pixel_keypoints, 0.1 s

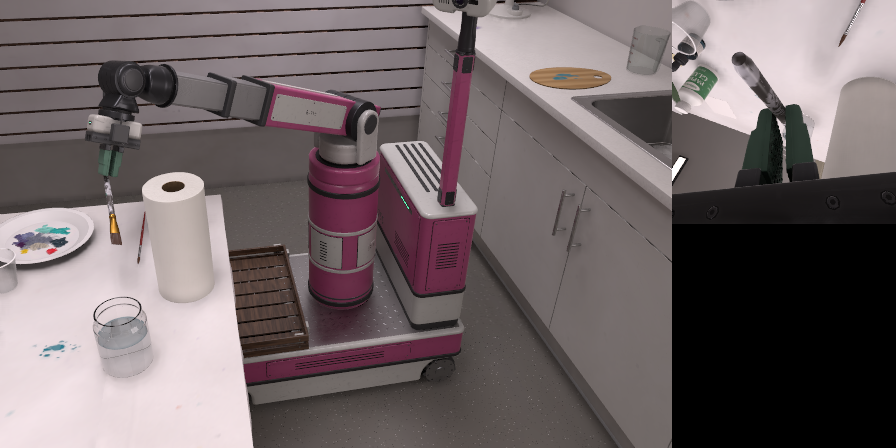R -459 -109 1283, -17 98 7, 80 10 59, 8. Camera 803, 2 -84 -54

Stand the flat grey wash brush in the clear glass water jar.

R289320453268408459278411457
